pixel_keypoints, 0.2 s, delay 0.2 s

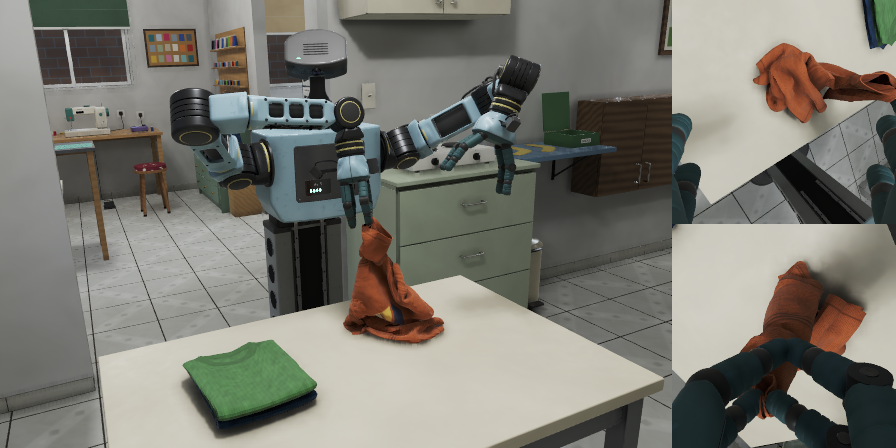R 51 -9 1164, 15 99 2, 16 -5 99, 0, tips 19 -3 131, 19 7 132, -19 -5 128, -19 -20 129. L 289 -98 1148, -38 92 9, -92 -36 -13, 112, tips 19 66 131, 19 -66 131, -19 -66 131, -19 66 131. Base. Camera 548, -4 -96 -27

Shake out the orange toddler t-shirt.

R512372484524457474524458475t500528480i500461468m500471473r500535481 L665350515616408493661446528 B500500500
